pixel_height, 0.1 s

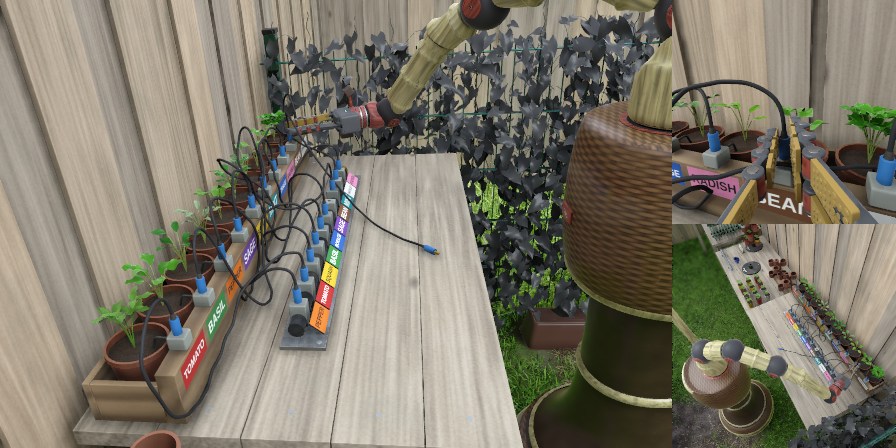R -148 432 1439, -97 4 -22, -22 -2 98, 12. Base. Camera 579, -3 45 89, 100 7 0

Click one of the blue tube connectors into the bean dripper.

R294132138500500498488 B500500500
